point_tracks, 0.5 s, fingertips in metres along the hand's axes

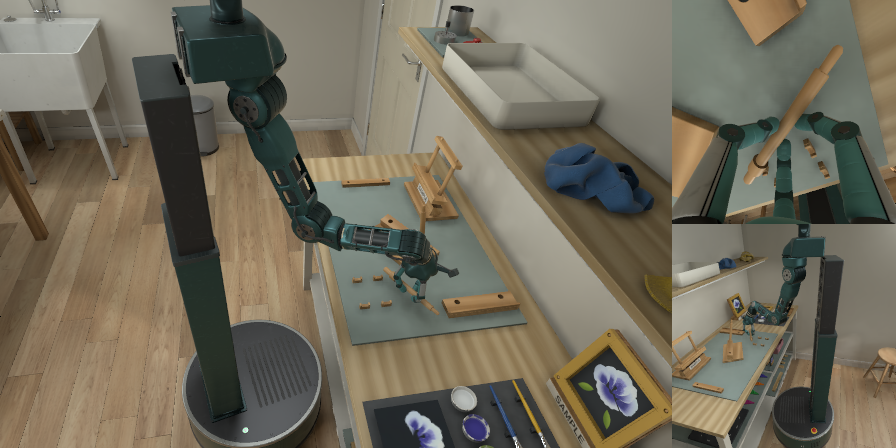R 220 193 1286, -8 74 67, -76 39 -52, 24, tips 0 -15 153, 20 11 152, -20 11 153. Base. Camera 1035, 6 -75 -66
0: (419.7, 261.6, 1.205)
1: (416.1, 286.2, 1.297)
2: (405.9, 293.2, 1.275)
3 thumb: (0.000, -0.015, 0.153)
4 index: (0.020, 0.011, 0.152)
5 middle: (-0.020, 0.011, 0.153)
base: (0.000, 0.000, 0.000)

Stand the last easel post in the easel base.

0: (417.8, 257.1, 1.199)
1: (413.9, 283.1, 1.288)
2: (407.3, 288.0, 1.273)
3 thumb: (0.000, 0.007, 0.141)
4 index: (0.016, 0.010, 0.150)
5 middle: (-0.012, 0.008, 0.150)
